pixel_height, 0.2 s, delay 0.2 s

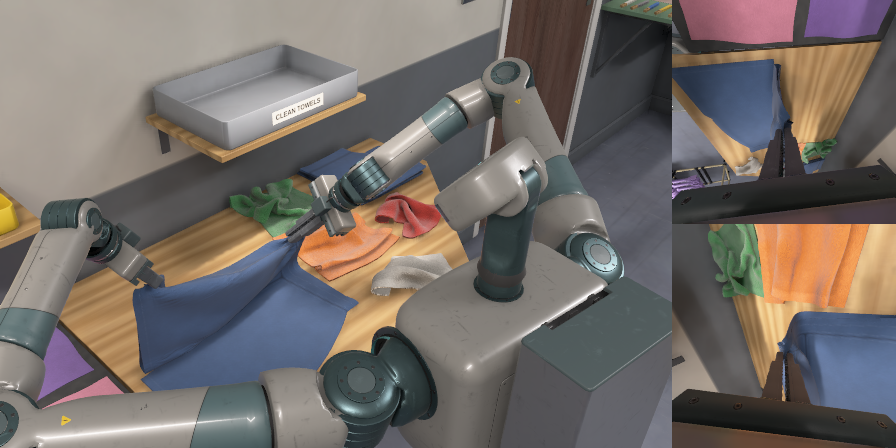R -97 873 1247, -64 73 25, 37 57 -73, 5. L -338 767 956, 22 83 52, -79 -16 59, 4. Base. Camera 1015, 0 56 83, 100 0 0

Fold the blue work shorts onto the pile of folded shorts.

R301244127500497498501 L171304215498507493502 B500500500
